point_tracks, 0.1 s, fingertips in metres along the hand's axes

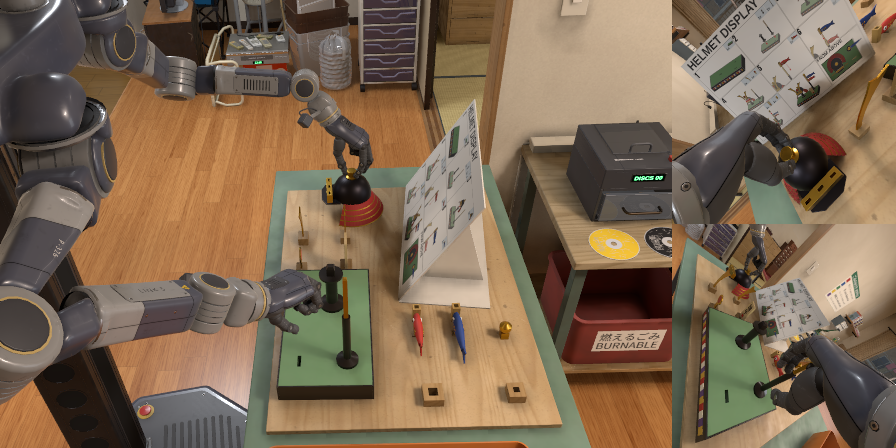R -59 157 1052, 34 65 68, 55 -73 41, 32, tips 15 23 124, 24 70 125, 6 70 125, -10 41 66, -21 39 60. L 39 -130 1508, 2 81 59, -97 -13 21, 14, tips 15 -31 124, 23 -59 126, 7 -61 126, -10 -40 62, -21 -39 56. Base. Camera 975, -3 -78 -63
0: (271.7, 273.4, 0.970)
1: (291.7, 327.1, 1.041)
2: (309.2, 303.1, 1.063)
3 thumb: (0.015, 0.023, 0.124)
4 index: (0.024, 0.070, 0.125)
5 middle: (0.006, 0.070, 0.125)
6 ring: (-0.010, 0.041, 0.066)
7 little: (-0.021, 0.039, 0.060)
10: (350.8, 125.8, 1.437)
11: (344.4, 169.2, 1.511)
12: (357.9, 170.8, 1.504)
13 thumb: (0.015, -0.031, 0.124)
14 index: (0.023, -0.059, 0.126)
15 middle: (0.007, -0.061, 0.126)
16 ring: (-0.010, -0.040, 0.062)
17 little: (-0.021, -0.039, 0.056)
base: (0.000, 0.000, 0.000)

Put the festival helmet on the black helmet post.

0: (271.8, 273.5, 0.970)
1: (291.8, 327.2, 1.041)
2: (309.3, 303.1, 1.063)
4 index: (0.024, 0.071, 0.125)
10: (351.0, 125.5, 1.437)
11: (347.2, 169.4, 1.509)
12: (355.2, 170.3, 1.505)
13 thumb: (0.016, -0.045, 0.120)
14 index: (0.022, -0.053, 0.124)
15 middle: (0.006, -0.054, 0.123)
16 ring: (-0.010, -0.040, 0.059)
17 little: (-0.020, -0.040, 0.055)
